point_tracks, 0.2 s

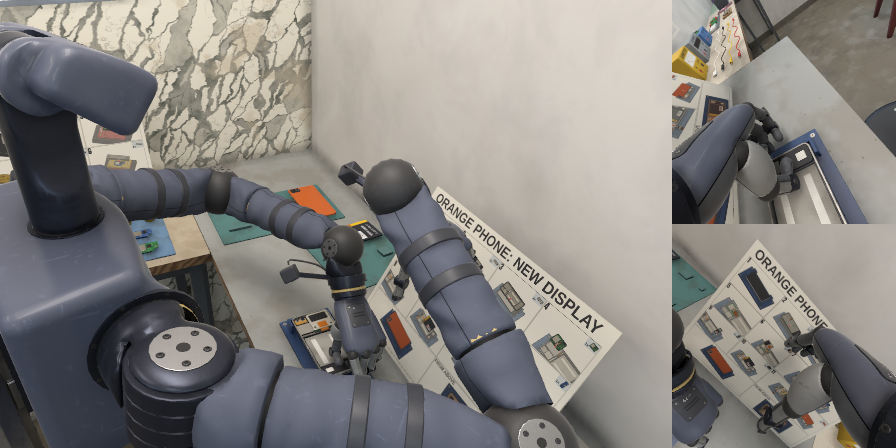R 136 81 823, -2 84 54, 78 -33 54, 96, tips 15 -12 123, 21 106 124, 4 106 125, -13 107 122, -28 104 102. L 14 260 931, -14 86 49, -42 -50 76, 14, tips 18 -26 105, 17 -68 108, 6 -43 74, -9 -41 66, -21 -39 59. Base. Camera 749, 2 -84 -54
0: (434.4, 209.0, 0.759)
1: (397.5, 291.8, 0.792)
2: (450.2, 262.7, 0.855)
3: (0.015, -0.012, 0.123)
4: (0.021, 0.106, 0.124)
5: (0.004, 0.106, 0.125)
6: (-0.013, 0.107, 0.122)
7: (-0.028, 0.104, 0.102)
10: (354.3, 320.2, 0.873)
11: (339.0, 367.7, 0.944)
12: (347.6, 381.7, 0.918)
13: (0.018, -0.026, 0.105)
14: (0.017, -0.068, 0.108)
15: (0.006, -0.043, 0.074)
16: (-0.009, -0.041, 0.066)
17: (-0.021, -0.039, 0.059)
base: (0.000, 0.000, 0.000)

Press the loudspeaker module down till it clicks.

0: (434.9, 209.3, 0.759)
1: (398.0, 292.1, 0.793)
2: (450.6, 262.9, 0.855)
10: (354.4, 324.6, 0.877)
11: (338.9, 371.5, 0.948)
12: (347.6, 385.7, 0.922)
13: (0.017, -0.026, 0.107)
14: (0.017, -0.068, 0.107)
17: (-0.022, -0.040, 0.059)
